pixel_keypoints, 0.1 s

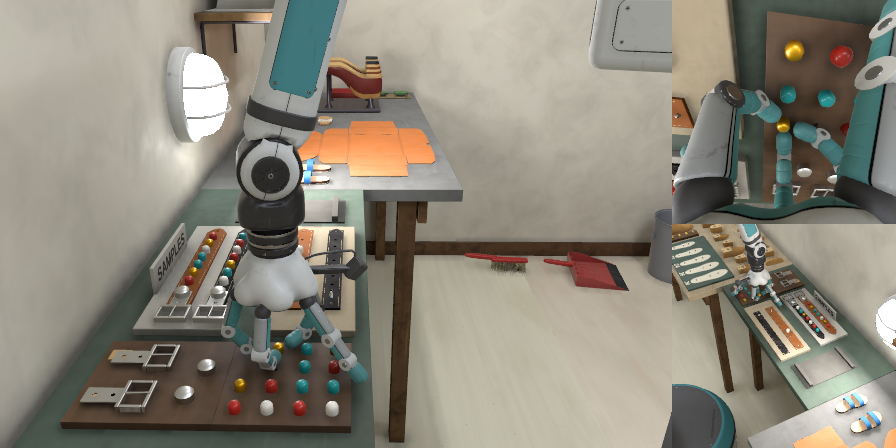R -73 165 722, 1 92 40, -76 26 -60, 21, tips 0 -19 132, 111 -36 131, 11 15 132, -11 15 132, -111 -36 131. Base. Camera 437, -1 -92 -40

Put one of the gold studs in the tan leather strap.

R438568500453683498430699502t500503500i502500498m498498500r502497500l499499499 B500500500
